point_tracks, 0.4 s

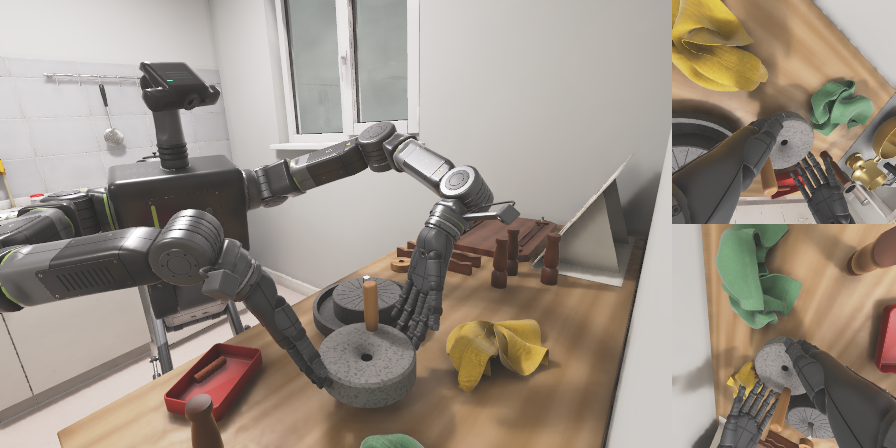R 6 126 487, 91 -3 40, -3 99 14, 31, tips 55 104 75, 28 142 97, 4 158 96, -18 145 97, -40 122 85. L 78 107 521, -88 31 -35, -23 -94 -25, 32, tips 56 -104 74, 27 -143 97, 5 -157 97, -18 -143 99, -40 -123 85. Base. Camera 416, -7 -96 -29
0: (254.4, 324.1, 0.438)
1: (339.9, 293.9, 0.483)
2: (338.9, 328.1, 0.490)
3: (0.055, 0.104, 0.075)
4: (0.028, 0.142, 0.097)
5: (0.004, 0.158, 0.096)
6: (-0.018, 0.145, 0.097)
7: (-0.040, 0.122, 0.085)
10: (446.8, 265.7, 0.563)
11: (383.0, 278.2, 0.515)
12: (389.6, 308.3, 0.527)
13: (0.056, -0.104, 0.074)
14: (0.027, -0.143, 0.097)
15: (0.005, -0.157, 0.097)
16: (-0.018, -0.143, 0.099)
17: (-0.040, -0.123, 0.085)
base: (0.000, 0.000, 0.000)

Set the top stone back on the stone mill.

0: (266.5, 303.1, 0.457)
1: (346.7, 273.3, 0.499)
2: (348.2, 296.4, 0.506)
3: (0.056, 0.103, 0.075)
4: (0.024, 0.136, 0.105)
5: (0.006, 0.128, 0.123)
6: (-0.016, 0.132, 0.110)
7: (-0.040, 0.123, 0.084)
10: (438.0, 257.4, 0.563)
11: (373.6, 265.7, 0.516)
12: (376.3, 288.0, 0.524)
14: (0.027, -0.133, 0.108)
15: (0.003, -0.126, 0.123)
16: (-0.015, -0.140, 0.102)
17: (-0.040, -0.122, 0.085)
